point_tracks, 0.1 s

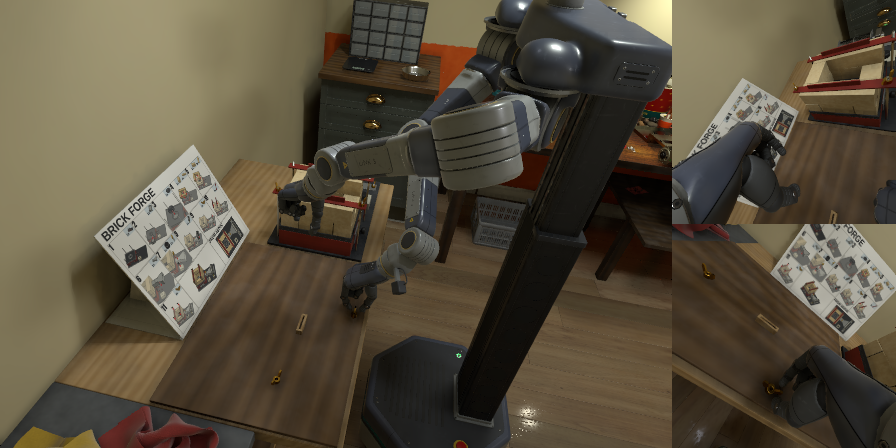R 49 202 1085, -8 80 59, -98 -19 12, 8, tips 15 31 124, 15 63 125, 6 44 74, -10 40 66, -21 39 60. L -69 -3 970, -8 80 59, 61 51 -60, 28, tips 14 -17 124, 15 -77 125, 6 -43 74, -10 -40 66, -21 -39 59. Base. Camera 832, 8 -80 -59
0: (360.6, 269.1, 1.014)
1: (360.4, 306.4, 1.084)
2: (349.4, 304.1, 1.087)
3: (0.015, 0.031, 0.124)
4: (0.015, 0.063, 0.125)
5: (0.006, 0.044, 0.074)
6: (-0.010, 0.040, 0.066)
7: (-0.021, 0.039, 0.060)
10: (305.8, 174.4, 0.899)
11: (310.1, 227.4, 0.956)
12: (297.4, 216.2, 0.985)
13: (0.014, -0.017, 0.124)
14: (0.015, -0.077, 0.125)
15: (0.006, -0.043, 0.074)
16: (-0.010, -0.040, 0.066)
17: (-0.021, -0.039, 0.059)
base: (0.000, 0.000, 0.000)

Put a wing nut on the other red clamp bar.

0: (360.3, 269.8, 1.015)
1: (360.1, 307.0, 1.085)
2: (349.2, 304.7, 1.088)
3: (0.015, 0.030, 0.124)
4: (0.015, 0.064, 0.126)
5: (0.006, 0.043, 0.075)
6: (-0.010, 0.041, 0.066)
7: (-0.021, 0.039, 0.059)
10: (305.8, 174.4, 0.899)
11: (310.0, 227.4, 0.956)
12: (297.4, 216.3, 0.985)
13: (0.014, -0.016, 0.124)
14: (0.015, -0.078, 0.125)
17: (-0.021, -0.039, 0.060)
